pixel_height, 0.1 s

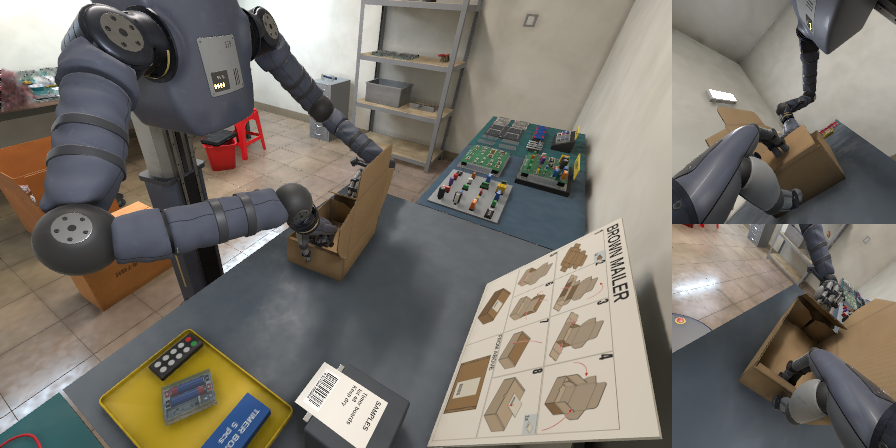R -36 509 585, -3 100 -5, 44 6 89, 3, tips 16 36 124, 23 54 124, 7 54 122, -10 43 56, -22 42 51. L 83 487 824, -36 57 -73, 25 82 52, 55, tips 15 -12 125, 24 -82 125, 6 -82 125, -10 -40 66, -21 -39 60. Base. Camera 557, 3 58 82, 100 -5 0

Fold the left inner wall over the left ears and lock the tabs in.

R310253049500500500497t505532484i496483491m497484490r500500500l500500500 L351198082502500498501t500500500i500500500m500499500r500501500l500500500 B500500500
